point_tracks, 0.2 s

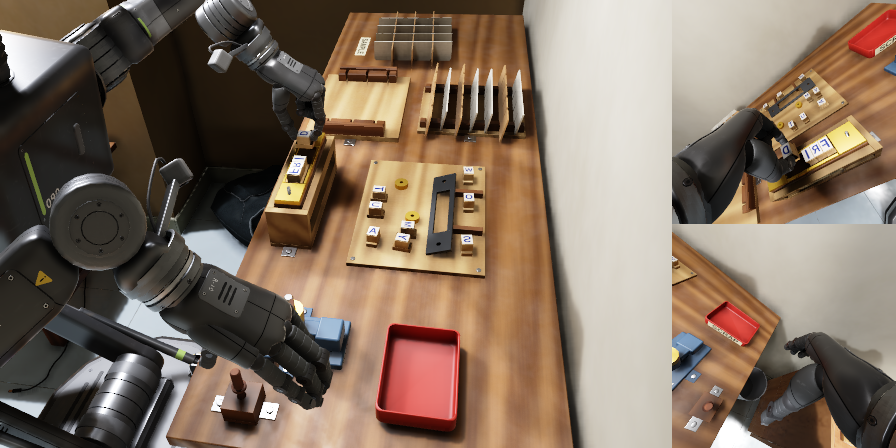R -73 142 586, 6 75 66, 98 8 -18, 96, tips 15 -12 123, 21 106 124, 4 106 125, -13 107 122, -28 104 102. L -54 -152 986, 6 75 65, -98 -7 18, 8, tips 15 -31 124, 15 -63 125, 6 -45 63, -10 -42 56, -22 -41 51. Base. Camera 1480, -6 -75 -66
0: (243.0, 282.8, 0.507)
1: (207.4, 358.0, 0.596)
2: (318.9, 372.8, 0.575)
3: (0.015, -0.012, 0.123)
4: (0.021, 0.106, 0.124)
5: (0.004, 0.106, 0.125)
6: (-0.013, 0.107, 0.122)
7: (-0.028, 0.104, 0.102)
10: (295.5, 66.0, 0.908)
11: (295.2, 132.0, 0.989)
12: (311.2, 132.7, 0.984)
13: (0.015, -0.031, 0.124)
14: (0.015, -0.063, 0.125)
15: (0.006, -0.045, 0.063)
16: (-0.010, -0.042, 0.056)
17: (-0.022, -0.041, 0.051)
base: (0.000, 0.000, 0.000)

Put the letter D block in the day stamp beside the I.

0: (243.4, 282.6, 0.507)
1: (207.8, 357.9, 0.596)
2: (319.2, 372.7, 0.575)
10: (292.0, 70.3, 0.917)
11: (293.8, 135.2, 0.998)
12: (305.2, 135.8, 0.995)
13: (0.016, -0.046, 0.119)
14: (0.017, -0.048, 0.120)
16: (-0.010, -0.043, 0.056)
17: (-0.022, -0.042, 0.051)
